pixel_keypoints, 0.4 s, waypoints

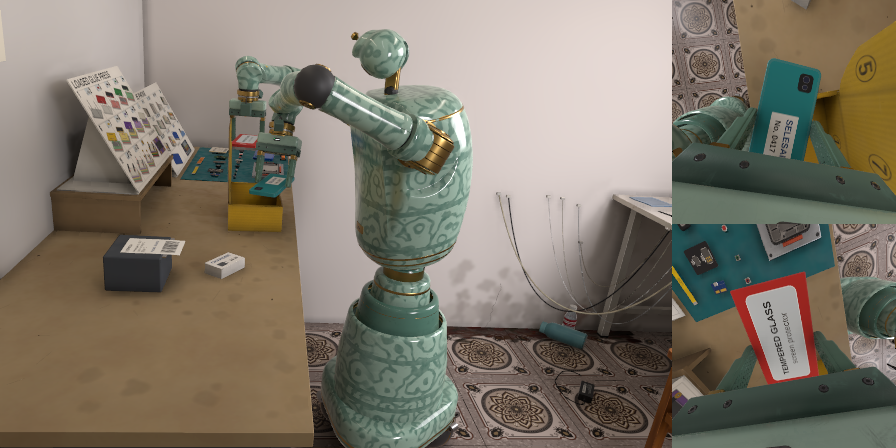R -285 -276 1781, -7 94 34, 100 8 0, 79. L -166 -114 1465, -16 99 -3, -97 -15 21, 74. Base. Camera 528, 9 -94 -33

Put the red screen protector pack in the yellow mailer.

R412315500397369500424373500 L425371556408434540439436563 B500500500
